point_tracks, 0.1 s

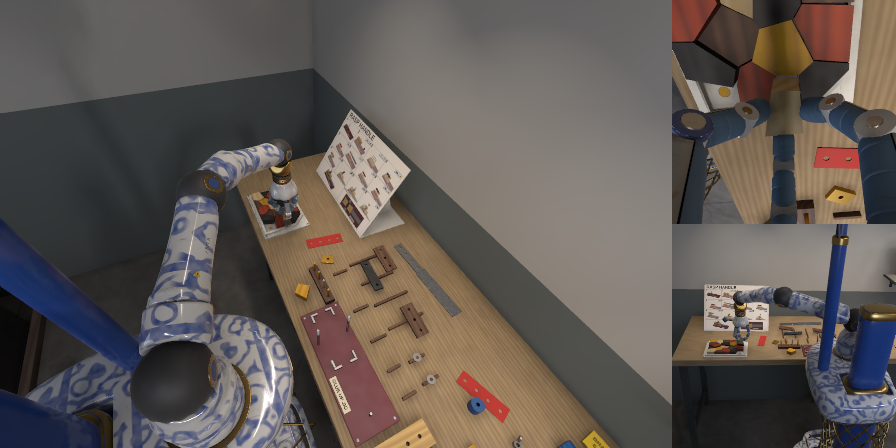R -177 -43 1078, -4 67 74, 98 17 -10, 22, tips 0 -19 146, 18 10 146, -15 8 146. Base. Camera 842, 4 -68 -74
0: (282.0, 185.1, 0.989)
1: (279.4, 209.9, 1.080)
2: (290.9, 211.8, 1.076)
3: (0.000, -0.019, 0.146)
4: (0.018, 0.010, 0.146)
5: (-0.015, 0.008, 0.146)
base: (0.000, 0.000, 0.000)

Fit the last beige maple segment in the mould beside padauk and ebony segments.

0: (282.0, 185.7, 0.989)
1: (281.8, 210.7, 1.080)
2: (289.1, 211.9, 1.077)
3: (0.001, -0.007, 0.141)
4: (0.007, 0.000, 0.140)
5: (-0.009, 0.004, 0.143)
